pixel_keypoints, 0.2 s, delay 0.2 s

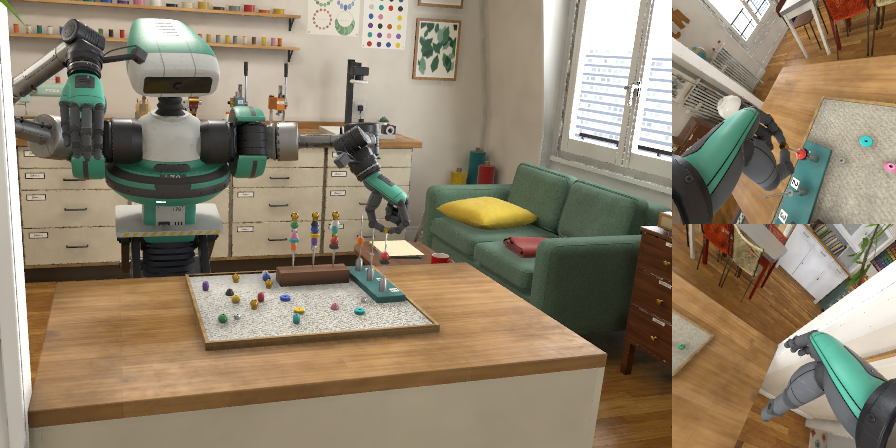R -447 -140 1281, -5 97 25, 30 25 -92, 96, tips 15 -12 123, 21 106 124, 4 106 125, -13 107 122, -28 104 102. L 114 23 1547, -5 97 25, -93 -13 33, 2, tips 17 -34 106, 18 -57 107, 6 -45 64, -10 -42 57, -22 -41 52. Base. Camera 563, 5 -97 -25

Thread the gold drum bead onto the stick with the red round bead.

R257287500260379500259393500 L553457506545534505553536507t500497499i501504498m500500500r500501500l500500500
